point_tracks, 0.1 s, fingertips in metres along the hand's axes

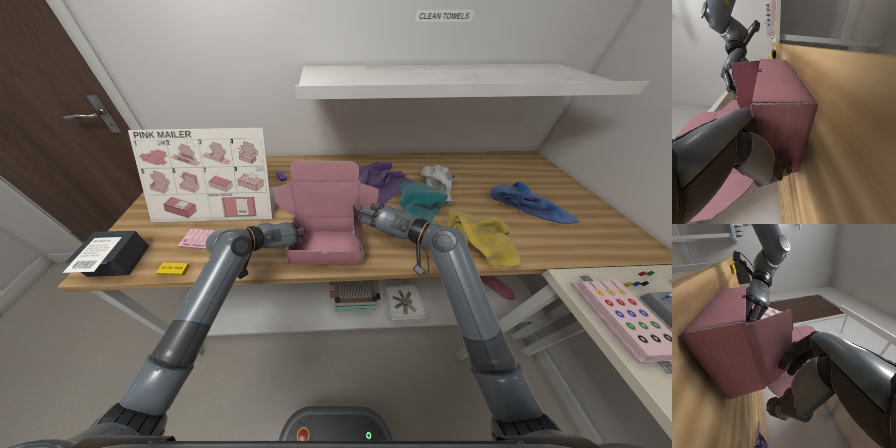R 103 -14 660, -32 -17 93, -85 -39 -36, 45, tips 17 15 124, 26 76 124, 6 78 125, -13 40 67. L -136 33 714, 13 -11 99, -98 11 14, 5, tips 13 -37 122, 25 -58 123, 6 -60 125, -14 -43 56. Base. Head 0 46. Camera 563, 0 -70 -72
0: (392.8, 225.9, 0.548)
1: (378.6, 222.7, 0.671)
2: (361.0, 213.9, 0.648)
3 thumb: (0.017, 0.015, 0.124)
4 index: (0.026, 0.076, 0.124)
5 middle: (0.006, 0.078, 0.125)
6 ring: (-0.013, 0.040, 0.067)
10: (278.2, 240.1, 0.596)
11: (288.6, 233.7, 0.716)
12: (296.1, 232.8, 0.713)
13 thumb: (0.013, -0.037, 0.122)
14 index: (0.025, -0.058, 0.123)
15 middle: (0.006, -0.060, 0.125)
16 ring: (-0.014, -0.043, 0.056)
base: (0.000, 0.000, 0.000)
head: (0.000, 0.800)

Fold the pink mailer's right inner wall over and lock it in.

0: (383.6, 228.5, 0.557)
1: (371.4, 225.1, 0.681)
2: (353.4, 216.4, 0.657)
4 index: (0.026, 0.078, 0.125)
6 ring: (-0.013, 0.041, 0.066)
10: (278.5, 241.6, 0.601)
11: (289.4, 234.8, 0.721)
12: (295.4, 234.2, 0.719)
13 thumb: (0.016, -0.046, 0.119)
14 index: (0.024, -0.057, 0.123)
15 middle: (0.006, -0.053, 0.122)
16 ring: (-0.013, -0.043, 0.057)
head: (-0.002, 0.801)
